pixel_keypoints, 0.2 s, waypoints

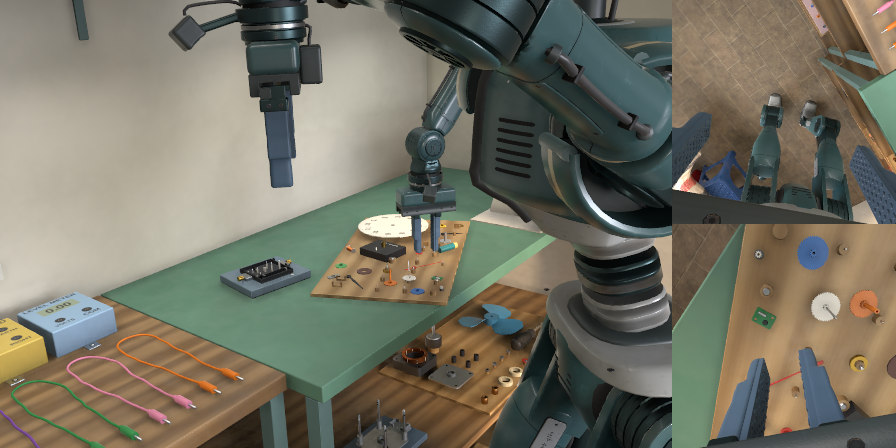R 183 43 1400, 5 95 32, -98 11 -18, 25. L -54 -66 711, 5 95 32, -3 -32 95, 110. Base. Camera 571, -5 -95 -32

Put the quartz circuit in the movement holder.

R591450495600531499582539490 L438225500 B500500500
